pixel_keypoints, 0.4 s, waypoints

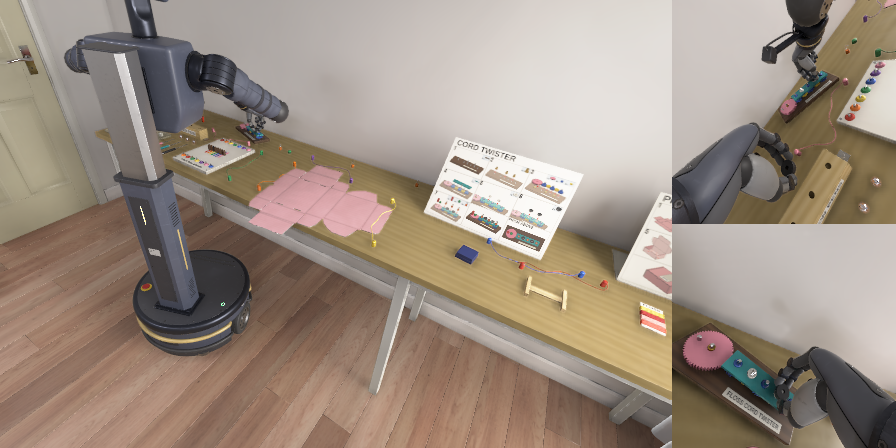R -416 -496 1757, -8 80 60, 76 -33 55, 14, tips 8 33 123, 24 60 124, 7 64 125, -10 41 57, -22 41 51. L -705 -574 1696, -7 80 59, -84 27 -47, 19, tips 15 -30 125, 24 -63 125, 6 -64 126, -9 -41 62, -21 -39 57. Base. Camera 723, 8 -81 -59

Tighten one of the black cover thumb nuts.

R418323501418358503421357498t517524491i498491496m498484493r500500500l501499501 L355291500357329502362327498t500497499i500502499m500502500r500500500l500500500 B500500500
